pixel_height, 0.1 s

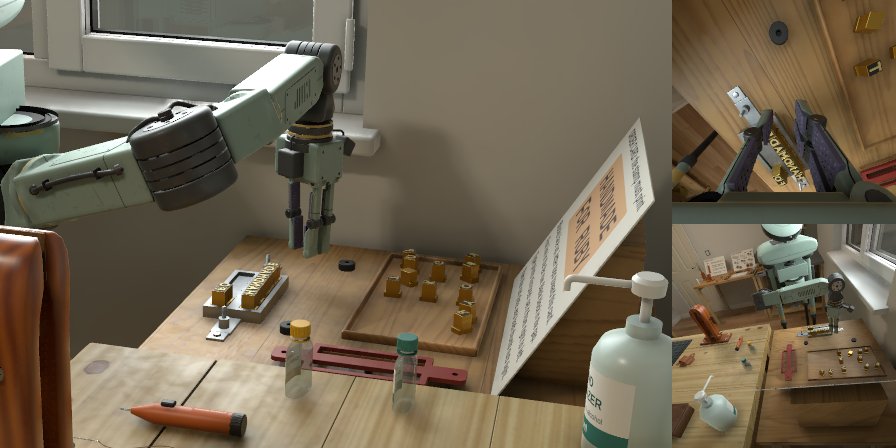R -22 514 1504, 0 100 0, 74 0 -67, 28. Base. Camera 585, 1 31 95, 100 -4 0

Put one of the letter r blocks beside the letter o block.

R330235075501547499500 B500500500
